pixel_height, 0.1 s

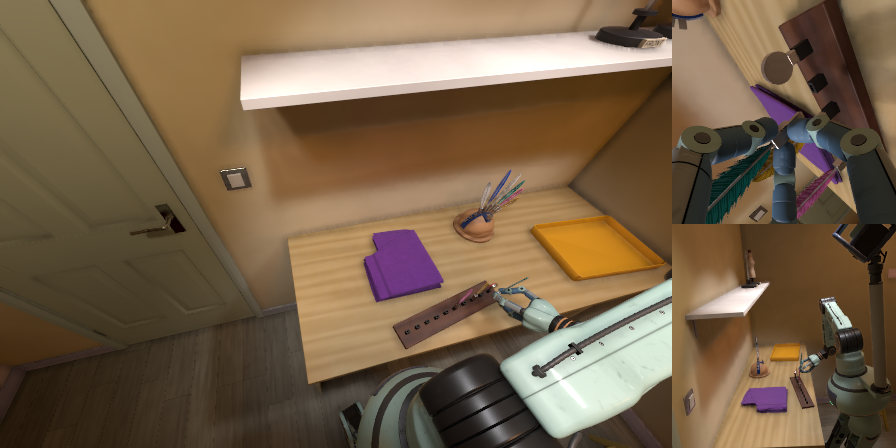R 518 740 342, -39 50 77, -67 42 -61, 10, tips 0 -14 145, 10 6 145, -11 7 145. Base. Camera 834, 0 76 66, 100 0 0

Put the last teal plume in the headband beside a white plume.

R499294094500500500490t500505498i495497497m505495497 B500500500
